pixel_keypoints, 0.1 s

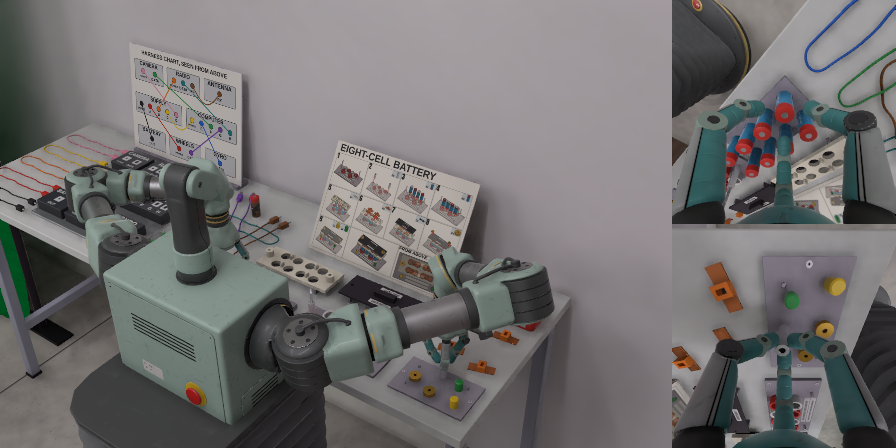R 231 290 1745, 2 84 55, -91 24 -33, 11, tips 0 -15 147, 11 6 146, -11 7 146. L -273 118 1982, 2 84 55, -63 -41 66, 51, tips 0 33 147, 29 -17 147, -29 -17 147. Base. Camera 1263, -3 -84 -55

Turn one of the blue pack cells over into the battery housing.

R605615493607679492599683494t500509495i488492493m512493493 L382510500379560501396582499t500500500i501500500m500500500 B500500500
